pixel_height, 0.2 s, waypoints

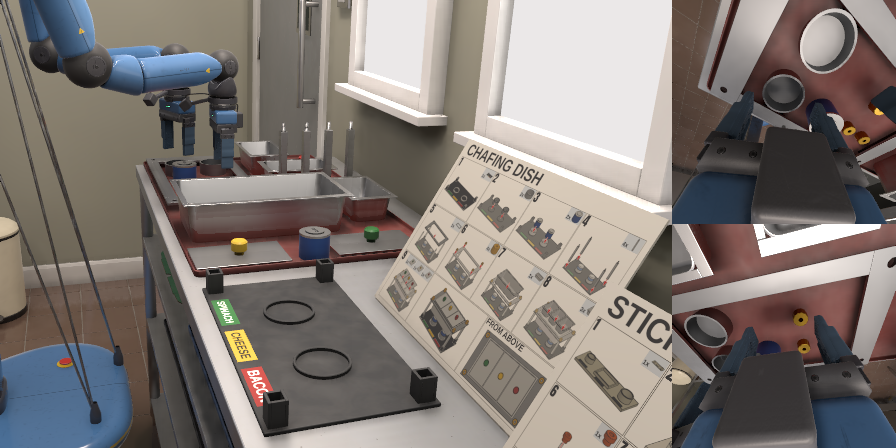R -258 415 1682, 0 100 0, 35 0 -94, 82. L -389 415 1784, 0 100 0, 71 0 -71, 82. Base. Camera 490, 1 32 95, 100 -4 0

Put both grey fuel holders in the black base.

L177147074500485500500 B500500500
